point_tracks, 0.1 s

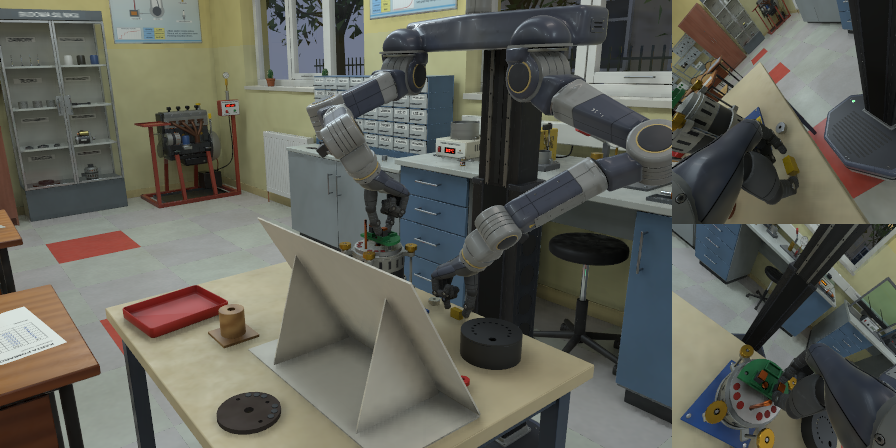R 101 8 1181, 3 96 28, 80 -19 57, 3, tips 16 34 124, 16 59 126, 7 45 62, -10 43 56, -22 42 51. L 261 180 1202, 3 96 28, 55 22 -81, 24, tips 14 -20 124, 15 -74 126, 6 -44 74, -9 -40 66, -21 -39 60. Base. Camera 1360, -3 -96 -28
0: (382.1, 171.0, 1.147)
1: (378.4, 227.7, 1.174)
2: (386.7, 225.5, 1.187)
3: (0.016, 0.034, 0.124)
4: (0.016, 0.059, 0.126)
5: (0.007, 0.045, 0.062)
6: (-0.010, 0.043, 0.056)
7: (-0.022, 0.042, 0.051)
10: (457.5, 253.8, 1.169)
11: (463.1, 309.7, 1.184)
12: (448.5, 302.9, 1.219)
13: (0.014, -0.020, 0.124)
14: (0.015, -0.074, 0.126)
15: (0.006, -0.044, 0.074)
16: (-0.009, -0.040, 0.066)
17: (-0.021, -0.039, 0.060)
base: (0.000, 0.000, 0.000)

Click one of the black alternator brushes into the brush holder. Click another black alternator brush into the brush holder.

0: (380.2, 152.4, 1.141)
1: (375.6, 209.9, 1.168)
2: (385.7, 207.7, 1.183)
3: (0.016, 0.030, 0.124)
4: (0.015, 0.062, 0.126)
6: (-0.010, 0.043, 0.055)
7: (-0.021, 0.041, 0.052)
10: (457.4, 255.2, 1.170)
11: (460.6, 309.9, 1.191)
12: (450.8, 305.3, 1.215)
13: (0.015, -0.028, 0.124)
14: (0.016, -0.064, 0.125)
15: (0.006, -0.043, 0.073)
16: (-0.010, -0.039, 0.066)
